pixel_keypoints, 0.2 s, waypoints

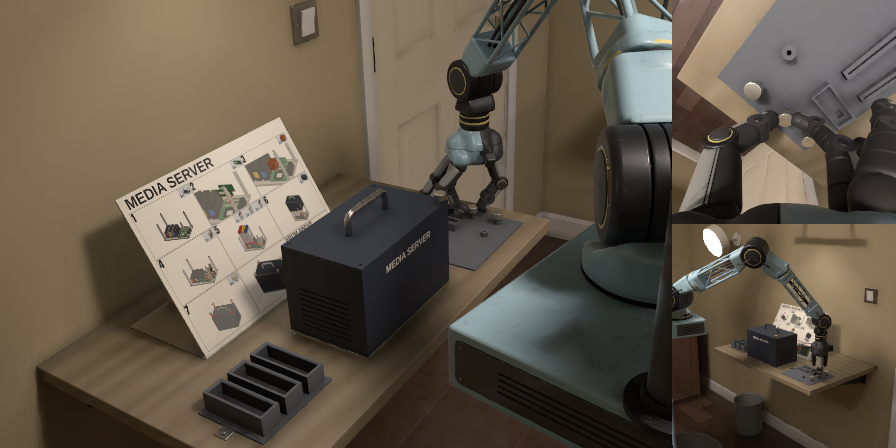R 291 -42 1686, 7 89 46, -99 13 -9, 14, tips 0 -18 174, 30 115 165, 0 19 177, -30 114 166. Base. Camera 796, -8 -88 -46

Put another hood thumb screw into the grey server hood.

R636390500640466499631468500t500535479i500492505m500446462r500495503
